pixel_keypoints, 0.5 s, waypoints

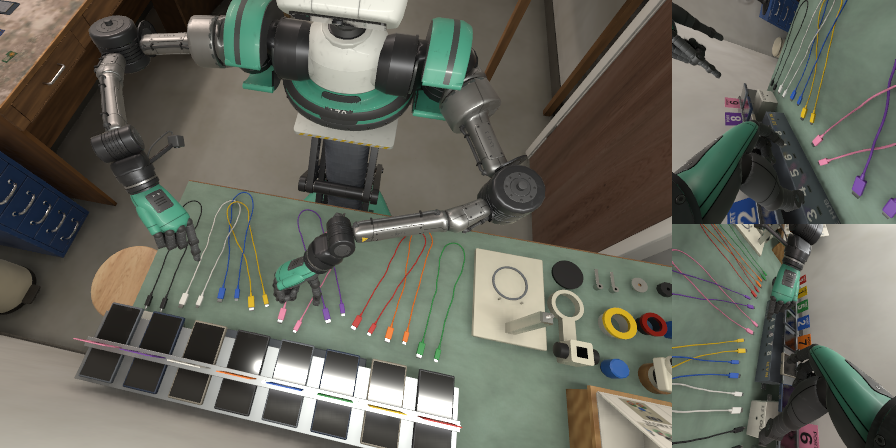R -337 36 726, -22 66 72, 80 55 -26, 72, tips 15 -12 123, 15 105 124, 6 44 74, -10 40 66, -22 38 60. L -89 170 775, 2 84 55, 99 8 -15, 49, tips 15 -3 124, 16 -90 125, 6 -43 74, -10 -40 66, -22 -39 60. Base. Camera 909, 0 -42 -91

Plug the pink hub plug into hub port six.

R335464499329507498356541500t500500500i500500501m500500500r500500501l500500500 L451570644464629626440621628t500500500i500500500m500500499r500500500l500500500
